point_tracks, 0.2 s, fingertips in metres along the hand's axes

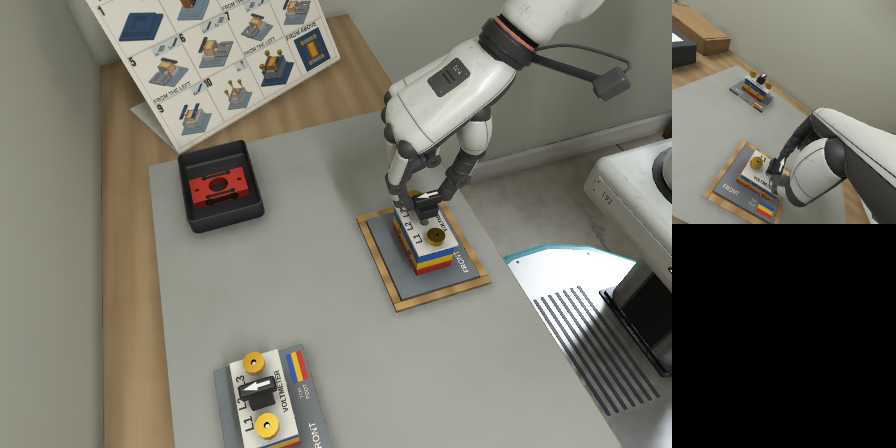R 120 -39 633, 4 62 79, -95 26 -15, 18, tips 21 39 176, 21 94 178, 9 64 89, -14 61 79, -31 59 72. Camera 1426, -5 -61 -79
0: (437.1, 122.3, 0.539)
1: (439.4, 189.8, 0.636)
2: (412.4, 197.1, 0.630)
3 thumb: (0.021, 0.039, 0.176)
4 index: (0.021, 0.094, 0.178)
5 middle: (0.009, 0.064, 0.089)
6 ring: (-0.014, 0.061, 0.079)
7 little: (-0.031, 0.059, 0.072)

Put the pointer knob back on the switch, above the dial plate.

0: (437.0, 123.1, 0.539)
1: (434.2, 191.5, 0.635)
2: (418.0, 196.0, 0.632)
3 thumb: (0.023, 0.062, 0.169)
4 index: (0.025, 0.070, 0.171)
